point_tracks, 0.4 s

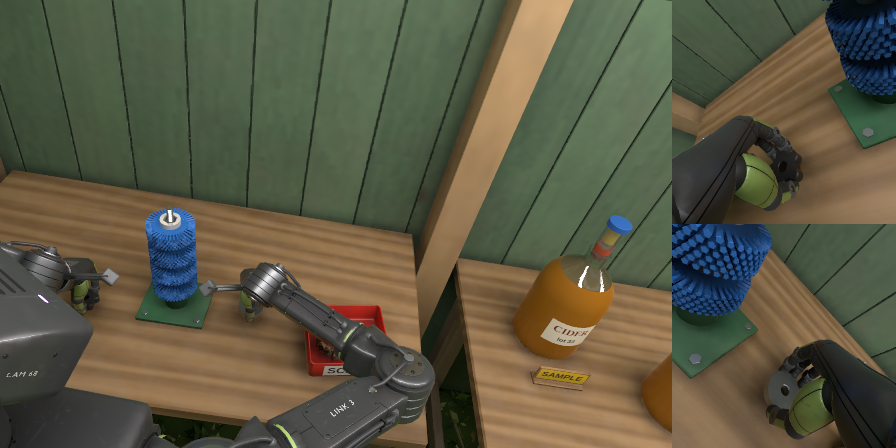R -190 182 1102, -16 74 66, -18 -68 71, 44, tips 16 23 124, 21 81 126, 3 83 125, -13 75 121, -28 78 109. L -510 155 1031, -16 74 65, 10 67 -74, 24, tips 13 -27 124, 26 -66 126, 4 -66 125, -10 -43 56, -22 -42 51. Base. Camera 1674, 15 -74 -66
0: (250.9, 269.1, 1.023)
1: (248.9, 318.3, 1.079)
2: (247.2, 294.9, 1.125)
3: (0.016, 0.023, 0.124)
4: (0.021, 0.081, 0.126)
5: (0.003, 0.083, 0.125)
6: (-0.013, 0.075, 0.121)
7: (-0.028, 0.078, 0.109)
10: (74.5, 258.0, 0.953)
11: (82.3, 307.5, 1.015)
12: (88.0, 290.6, 1.048)
13: (0.013, -0.027, 0.124)
14: (0.026, -0.066, 0.126)
15: (0.004, -0.066, 0.125)
16: (-0.010, -0.043, 0.056)
17: (-0.022, -0.042, 0.051)
base: (0.000, 0.000, 0.000)

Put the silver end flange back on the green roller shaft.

0: (247.9, 236.9, 0.965)
1: (245.8, 287.7, 1.026)
2: (244.5, 269.7, 1.061)
3: (0.018, 0.059, 0.109)
4: (0.020, 0.055, 0.120)
5: (0.004, 0.069, 0.122)
6: (-0.012, 0.072, 0.121)
10: (74.2, 258.0, 0.952)
11: (83.0, 304.6, 1.020)
12: (86.8, 293.4, 1.041)
13: (0.014, -0.045, 0.119)
14: (0.022, -0.056, 0.123)
15: (0.006, -0.052, 0.119)
16: (-0.011, -0.043, 0.055)
17: (-0.021, -0.041, 0.051)
